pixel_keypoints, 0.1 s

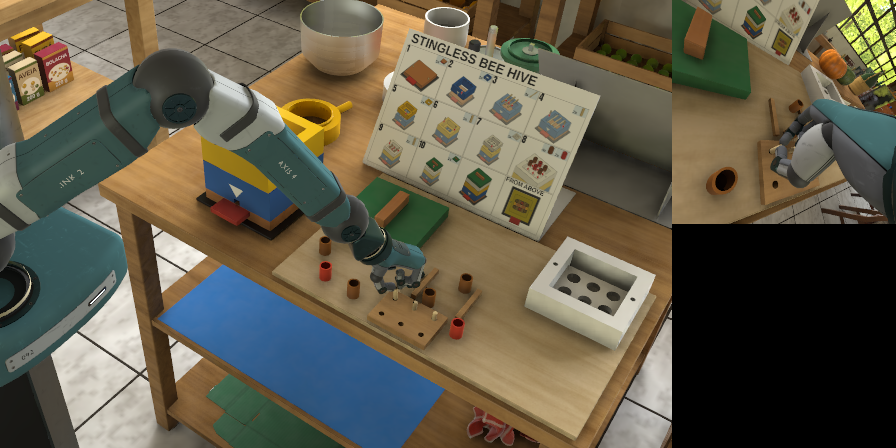R 108 118 1407, -4 75 66, 95 -17 25, 0, tips 18 35 107, 19 53 108, 6 44 64. Base. Camera 1053, 4 -75 -66

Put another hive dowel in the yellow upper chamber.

R563508496552585496562582496t500503498i500497498m500500500 B500500500
